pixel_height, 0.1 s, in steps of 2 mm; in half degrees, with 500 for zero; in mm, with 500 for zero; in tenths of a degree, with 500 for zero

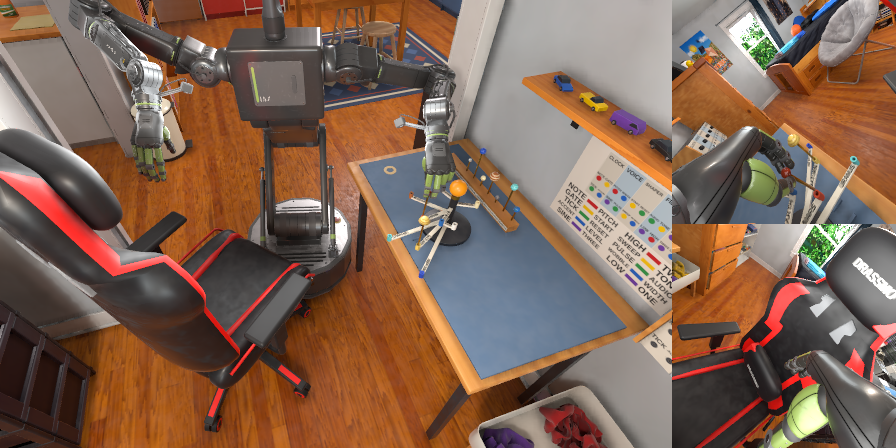R -461 615 784, 0 100 0, 4 0 -100, 96, tips 15 -12 123, 21 106 124, 4 106 125, -13 107 122, -28 104 102. L 256 695 753, 0 98 -22, 2 22 98, 8, tips 15 -34 124, 24 -57 125, 6 -58 125, -11 -43 56, -22 -42 51. Base. Camera 1604, 0 74 67, 100 1 0

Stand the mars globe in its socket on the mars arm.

R166162494t500500500 L428191454500500500492t500495498i500501499m500505498r500500501l501501501 B500500500
